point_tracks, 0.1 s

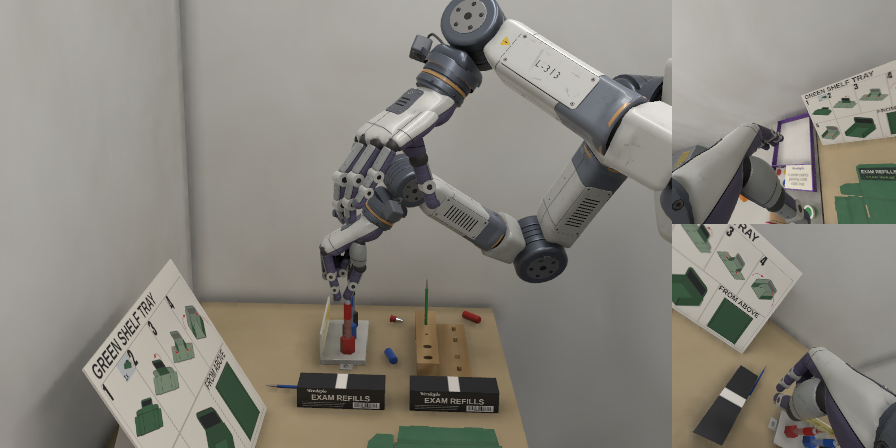R 12 117 1561, 0 96 27, -100 -3 9, 0, tips 15 39 124, 17 56 127, 6 44 68, -10 41 60, -21 40 55. L 60 -23 1066, 0 96 27, 92 -11 38, 96, tips 15 12 123, 21 -106 124, 4 -106 125, -13 -107 122, -28 -104 102. Base. Camera 718, 0 -96 -27
0: (342.0, 223.7, 1.528)
1: (347.7, 291.6, 1.560)
2: (336.0, 291.2, 1.562)
3: (0.015, 0.039, 0.124)
4: (0.017, 0.056, 0.127)
5: (0.006, 0.044, 0.068)
6: (-0.010, 0.041, 0.060)
7: (-0.021, 0.040, 0.055)
10: (388.0, 100.1, 1.033)
11: (430.5, 198.2, 1.088)
12: (341.1, 208.4, 1.044)
13: (0.015, 0.012, 0.123)
14: (0.021, -0.106, 0.124)
15: (0.004, -0.106, 0.125)
16: (-0.013, -0.107, 0.122)
17: (-0.028, -0.104, 0.102)
base: (0.000, 0.000, 0.000)

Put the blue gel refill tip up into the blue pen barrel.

0: (342.0, 223.8, 1.528)
1: (362.8, 292.2, 1.558)
2: (321.0, 290.9, 1.564)
3: (0.015, -0.004, 0.125)
4: (0.015, 0.100, 0.125)
5: (0.006, 0.044, 0.073)
6: (-0.010, 0.041, 0.062)
7: (-0.021, 0.040, 0.057)
